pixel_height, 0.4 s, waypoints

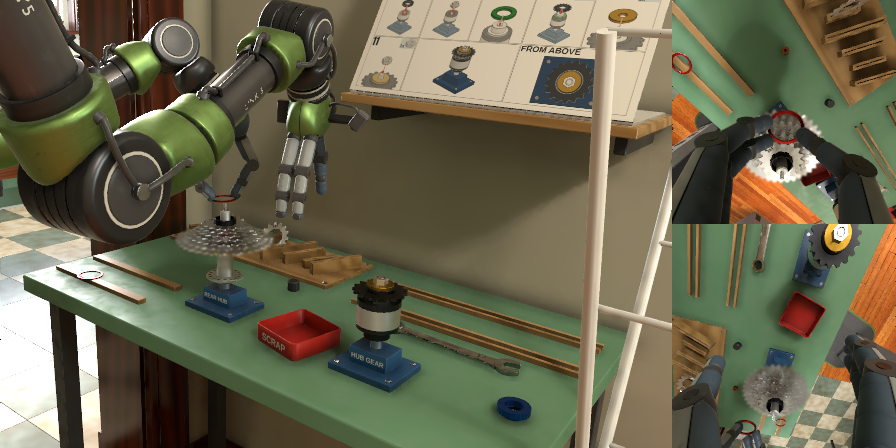R -30 235 936, 0 100 0, -27 0 -96, 126, tips 0 -75 146, 12 74 147, -12 74 147. L -172 264 1066, 3 100 3, 99 -3 17, 24, tips 0 22 145, 12 -20 146, -12 -18 147. Base. Camera 435, 1 28 96, 100 -5 0

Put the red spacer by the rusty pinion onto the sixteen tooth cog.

R306195200i500500500m500500500 L224190184496509504485t500494498i500503499m500505499 B500500500
